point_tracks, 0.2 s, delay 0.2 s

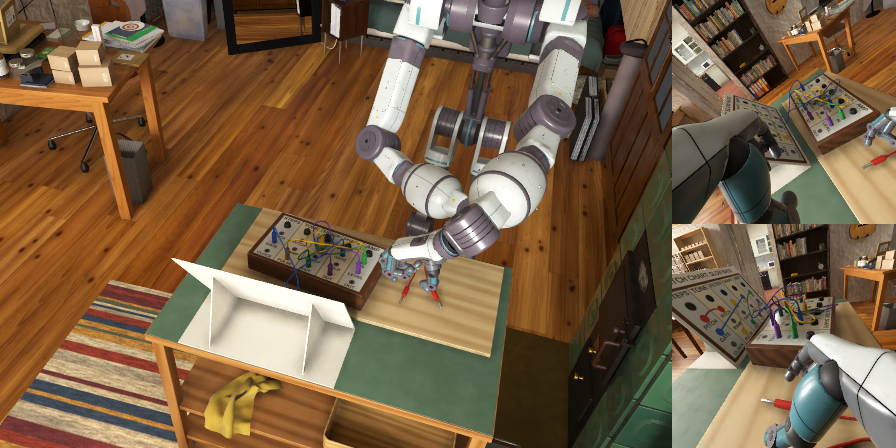R 210 158 1646, -27 96 0, -93 -26 25, 49, tips 22 10 153, 22 105 154, 9 54 93. L 166 134 1382, -5 76 65, 93 27 -25, 35, tips 23 -20 140, 23 -96 141, 9 -54 93. Base. Camera 2044, 4 -75 -66
0: (422.1, 238.4, 1.646)
1: (422.4, 283.4, 1.637)
2: (398.6, 276.3, 1.655)
3: (0.022, 0.010, 0.153)
4: (0.022, 0.105, 0.154)
5: (0.009, 0.054, 0.093)
10: (412.9, 242.8, 1.304)
11: (417.4, 284.0, 1.375)
12: (394.9, 277.0, 1.389)
13: (0.023, -0.020, 0.140)
14: (0.023, -0.096, 0.141)
15: (0.009, -0.054, 0.093)
base: (0.000, 0.000, 0.000)

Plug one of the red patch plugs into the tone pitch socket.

0: (421.2, 238.3, 1.647)
1: (421.3, 283.3, 1.638)
2: (397.6, 276.1, 1.656)
10: (413.0, 242.9, 1.304)
11: (417.5, 284.1, 1.375)
12: (394.9, 277.0, 1.389)
13: (0.022, -0.020, 0.140)
